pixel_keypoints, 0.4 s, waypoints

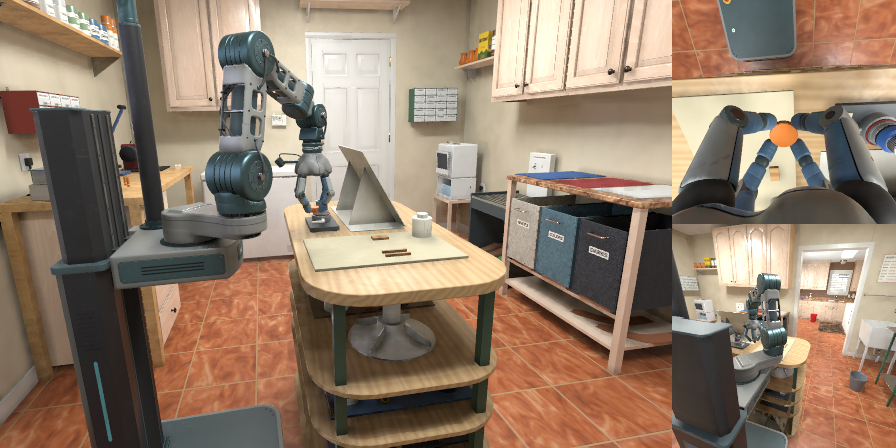R -65 -53 1200, 2 97 24, 61 -20 77, 33, tips 0 -26 157, 26 0 157, 0 26 157, -26 0 156. Base. Camera 356, -2 -97 -25

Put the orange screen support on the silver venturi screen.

R480397612478452615485450604t500507497i491500497m500489495r510500496
